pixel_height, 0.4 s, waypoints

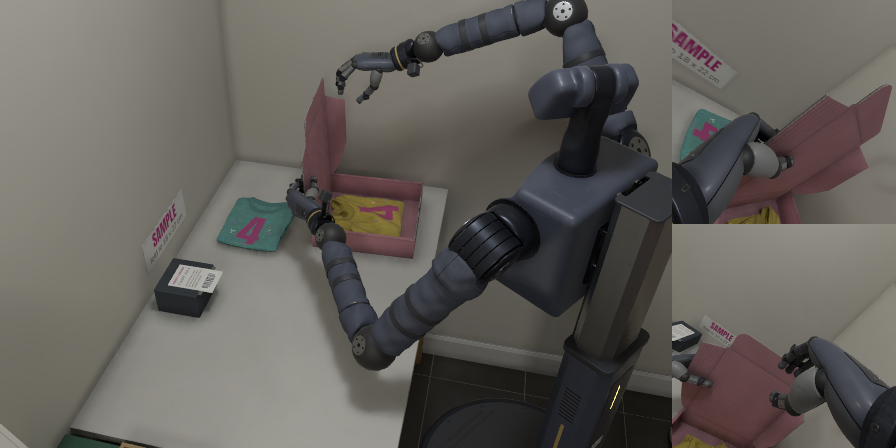R 38 854 1557, -44 90 4, -89 -44 14, 36, tips 15 21 125, 21 72 125, 4 73 126, -12 73 122, -28 75 109. L -68 1054 1469, 23 0 97, 97 0 -23, 0, tips 15 -39 125, 21 -53 126, 4 -54 124, -13 -52 122, -28 -51 109. Base. Camera 1264, 0 63 77, 100 0 0

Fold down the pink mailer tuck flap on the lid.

R342088419502502490501t500500500i500500500r500500500l500500500 L308179211t500489497i499506498m500501500r500502499l500501500 B500500500
